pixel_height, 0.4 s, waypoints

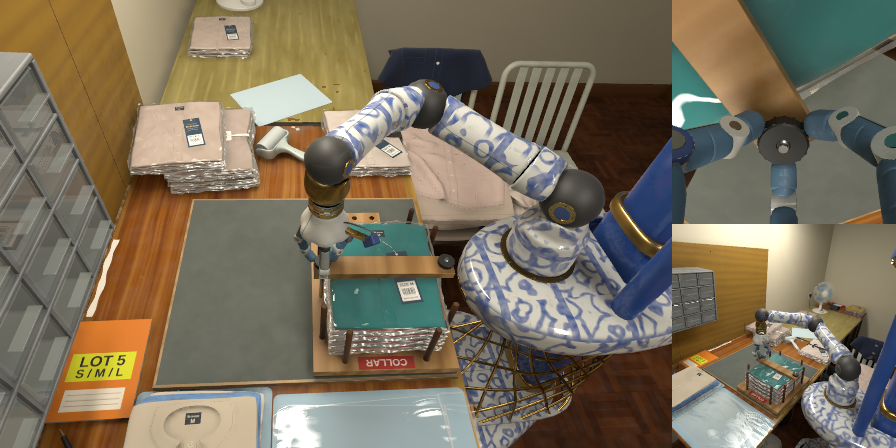R 11 692 524, 0 100 0, -84 0 -54, 30, tips 0 -23 147, 20 12 146, -20 11 147. Base. Camera 856, 4 74 67, 100 -5 0

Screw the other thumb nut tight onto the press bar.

R322260164500551500483t500504499i496498500m504498499
